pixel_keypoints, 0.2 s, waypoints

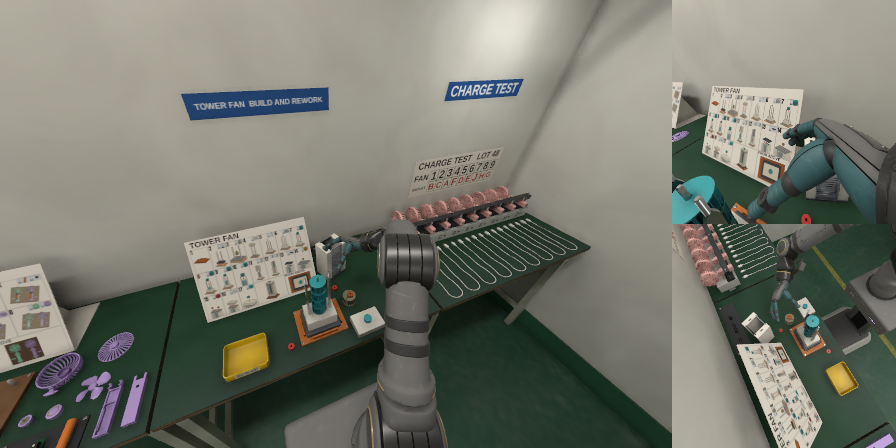R -11 111 753, -68 73 10, -47 -53 71, 81, tips 13 -11 103, 20 89 104, 5 90 105. Base. Camera 776, 0 -80 -60

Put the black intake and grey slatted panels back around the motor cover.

R511493532503549561488524552t500500500i500500501m500500500 B500500500
